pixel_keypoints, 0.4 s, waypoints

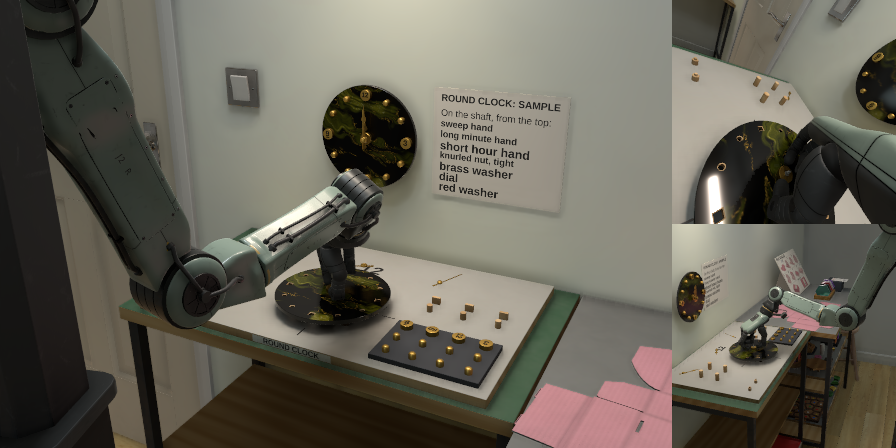R -6 126 1349, 3 93 38, -20 -36 91, 14, tips 23 33 129, 23 80 131, 8 53 89, -14 48 79. Base. Camera 1517, -2 -93 -38

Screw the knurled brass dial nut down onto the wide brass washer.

R494511500501602505490595496t500500500i500500499m500500500r500500500 B500500500
